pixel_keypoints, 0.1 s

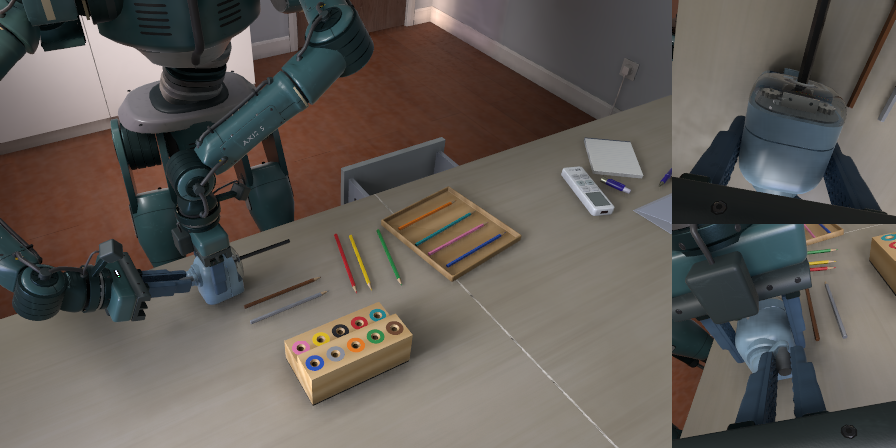R -251 93 938, 76 -1 65, 54 56 -63, 13. L -214 86 997, 1 76 65, 55 54 -64, 61. Base. Camera 762, 0 -76 -65

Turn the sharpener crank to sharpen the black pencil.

R277619528346601524353617528 L365496504384591508369559497 B500500500
